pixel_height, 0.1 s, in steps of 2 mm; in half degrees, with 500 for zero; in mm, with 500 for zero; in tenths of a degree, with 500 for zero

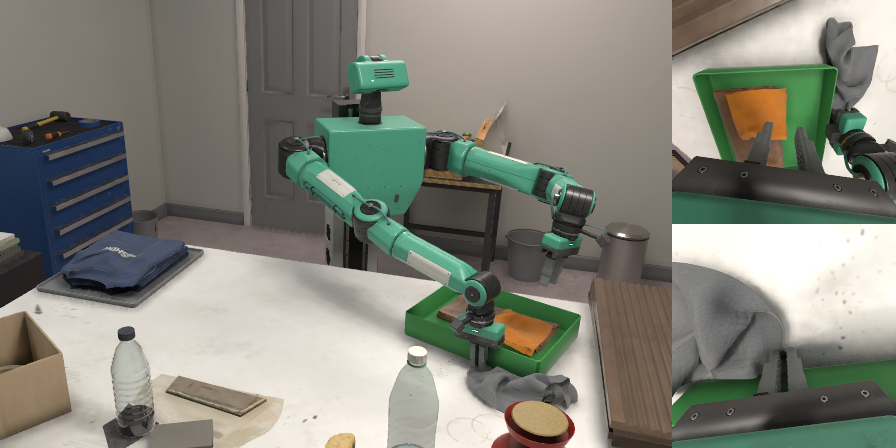R 369 873 1338, 5 100 -3, -79 6 62, 9. L 542 670 1412, -18 98 -3, -76 -16 -63, 29. Base. Camera 1687, 1 35 94, 100 -2 0

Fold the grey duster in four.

R478365405500500500499 L548279508500500500500 B500500500
